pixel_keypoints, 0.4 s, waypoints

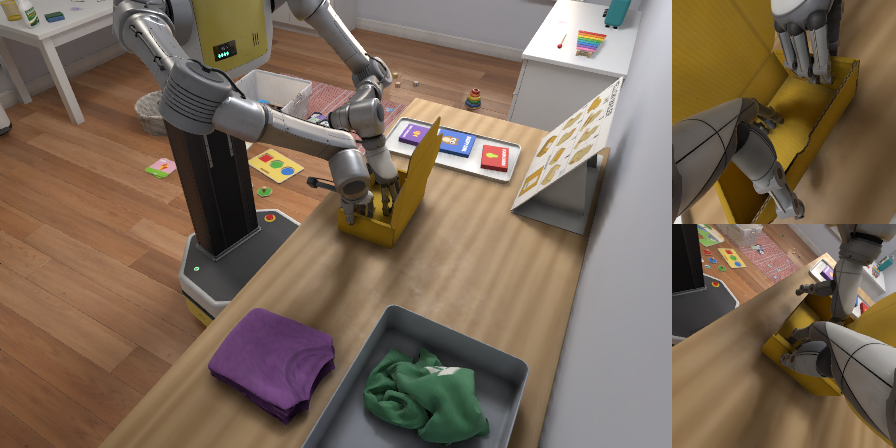R 37 12 1187, -7 85 53, 35 -47 81, 6, tips 24 77 124, 29 99 132, 6 99 141, -17 95 135. L 106 -80 1325, -13 60 79, -59 -69 42, 104, tips 8 19 128, 26 -116 133, 7 -116 131, -12 -113 131. Base. Camera 1633, 0 -73 -68

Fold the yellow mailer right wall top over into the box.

R518448500513513504515508498t503513490i497476498m500485499r502495500 L546419506523437506549483511t499499500i499499500m500498502r500499500 B500500500
